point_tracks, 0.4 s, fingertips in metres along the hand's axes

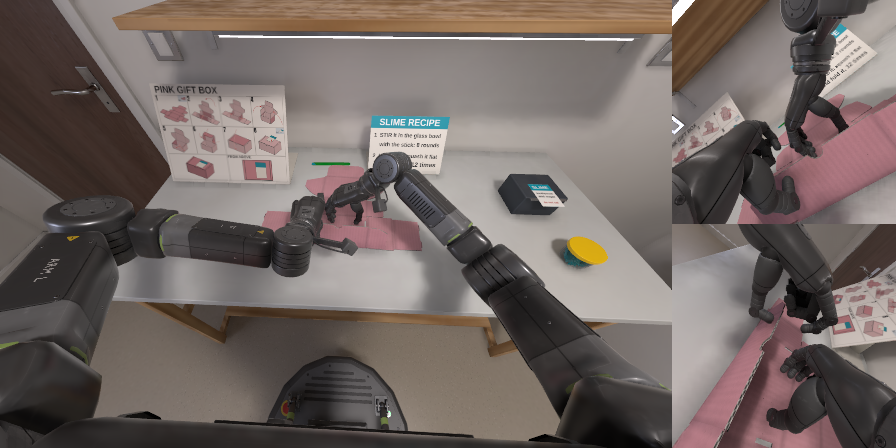R 25 -14 672, 1 61 79, -98 -14 11, 55, tips 15 12 124, 21 82 125, 4 81 125, -13 83 122, -28 84 109. L -45 -11 609, 4 21 98, -9 97 -21, 25, tips 16 -19 106, 16 -76 107, 6 -44 74, -10 -40 66, -21 -39 60. Base. Head 2 47. Camera 1335, 0 -62 -78
0: (344.4, 189.3, 0.577)
1: (355.8, 220.2, 0.667)
2: (331.0, 216.8, 0.676)
3 thumb: (0.015, 0.012, 0.124)
4 index: (0.021, 0.082, 0.125)
5 middle: (0.004, 0.081, 0.125)
6 ring: (-0.013, 0.083, 0.122)
7 little: (-0.028, 0.084, 0.109)
10: (312.0, 206.2, 0.492)
11: (317.4, 227.0, 0.604)
12: (319.2, 210.8, 0.613)
13 thumb: (0.016, -0.019, 0.106)
14 index: (0.016, -0.076, 0.107)
15 middle: (0.006, -0.044, 0.074)
16 ring: (-0.010, -0.040, 0.066)
17 little: (-0.021, -0.039, 0.060)
base: (0.000, 0.000, 0.000)
head: (0.043, 0.827)

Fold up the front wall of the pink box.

0: (344.3, 194.8, 0.590)
1: (356.7, 224.7, 0.679)
2: (331.9, 221.6, 0.689)
3 thumb: (0.019, 0.012, 0.124)
5 middle: (0.005, 0.084, 0.126)
10: (313.0, 205.8, 0.522)
11: (318.7, 219.6, 0.641)
12: (320.0, 203.9, 0.643)
13 thumb: (0.015, -0.019, 0.107)
head: (0.044, 0.827)
